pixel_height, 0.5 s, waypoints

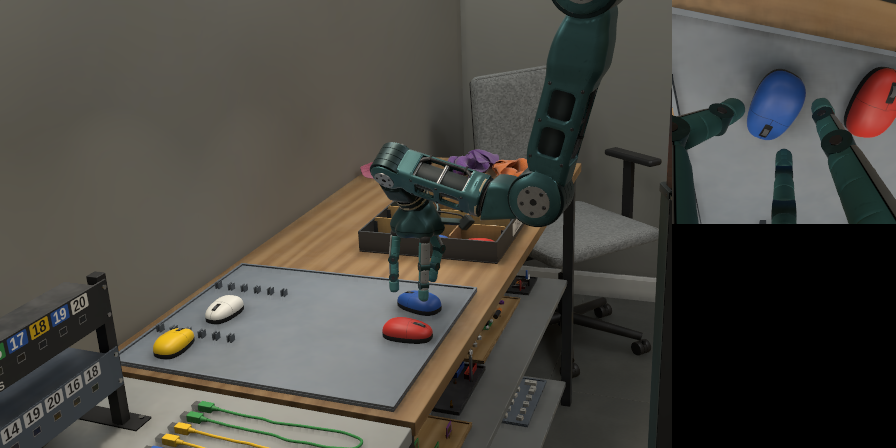R 104 636 1497, -7 100 -6, -70 -9 -71, 68, tips 0 -48 152, 34 20 164, -35 20 164. Base. Camera 701, -2 32 95, 100 7 0

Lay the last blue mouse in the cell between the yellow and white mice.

R416296032500500500499i501499500m501499500
